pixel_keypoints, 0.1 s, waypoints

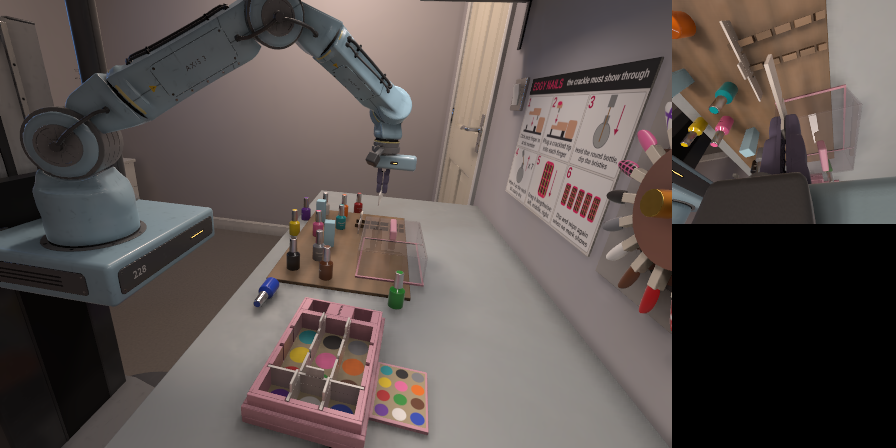R 118 -93 837, -6 94 34, 97 13 -20, 2. Base. Camera 342, 6 -93 -36

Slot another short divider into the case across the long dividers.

R548370443540445446546446446 B500500500
